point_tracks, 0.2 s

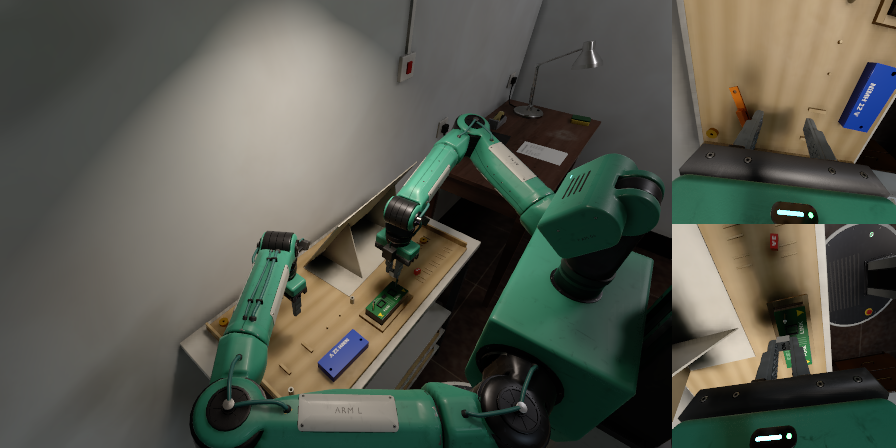R 162 131 987, 0 76 65, 73 45 -52, 17. L -127 210 916, 0 76 65, 75 43 -50, 57. Camera 882, -1 -76 -65
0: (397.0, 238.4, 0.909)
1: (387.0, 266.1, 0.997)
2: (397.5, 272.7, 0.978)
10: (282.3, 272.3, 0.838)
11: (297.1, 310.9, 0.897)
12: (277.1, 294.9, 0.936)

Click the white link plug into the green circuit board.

0: (398.3, 249.4, 0.913)
1: (390.5, 277.6, 0.996)
2: (396.4, 281.2, 0.986)
10: (282.4, 272.2, 0.838)
11: (297.2, 310.7, 0.897)
12: (277.2, 294.7, 0.936)
